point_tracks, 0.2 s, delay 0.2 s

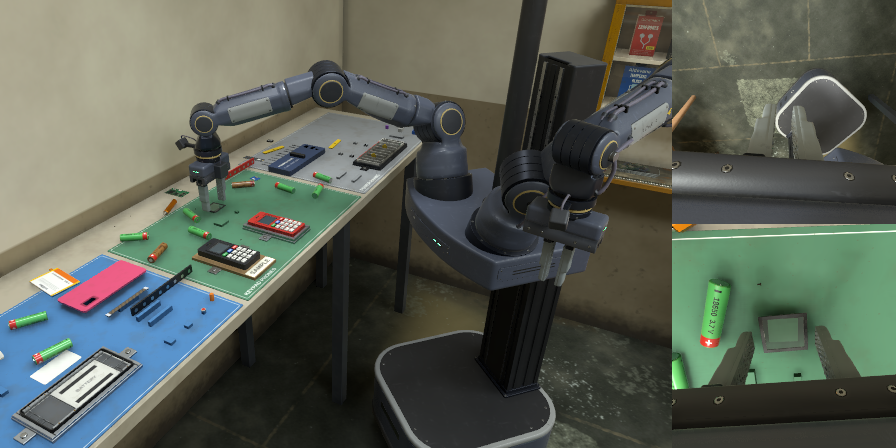R -321 -61 1442, -1 87 49, 41 -45 79, 59. L 355 83 901, -1 87 49, -80 -30 52, 15. Base. Camera 1535, 1 -87 -49
0: (208.0, 157.7, 1.383)
1: (203.9, 206.3, 1.411)
2: (221.6, 194.0, 1.473)
10: (567.2, 209.2, 0.842)
11: (540.6, 269.9, 0.910)
12: (562.0, 277.4, 0.892)
base: (0.000, 0.000, 0.000)

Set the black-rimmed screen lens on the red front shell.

0: (208.4, 160.7, 1.388)
1: (204.4, 209.1, 1.416)
2: (221.9, 196.7, 1.478)
10: (567.1, 209.1, 0.842)
11: (540.4, 269.9, 0.910)
12: (561.9, 277.4, 0.892)
